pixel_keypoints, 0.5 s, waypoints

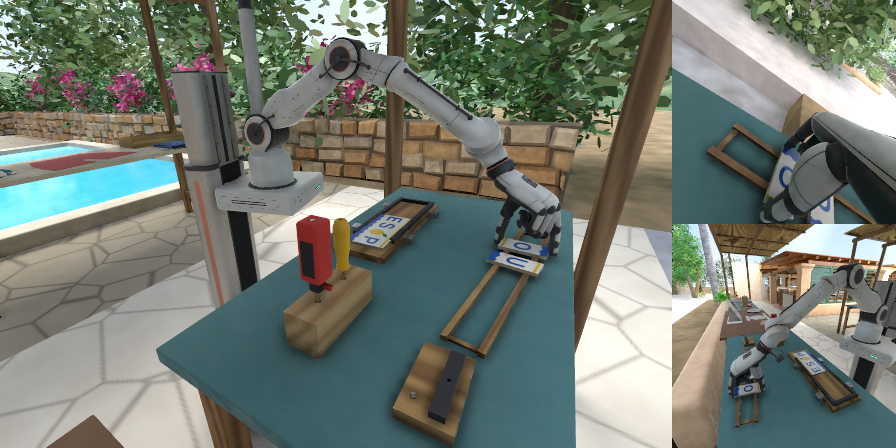R 491 47 841, 5 92 38, 77 21 -60, 71, tips 21 3 179, 22 129 181, 9 62 92, -14 58 82, -30 58 75. Base. Camera 419, -4 -92 -39

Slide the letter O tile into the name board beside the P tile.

R696449490672510487705521495t501523501i501477501m500502496r499503497l500502498 B500500500
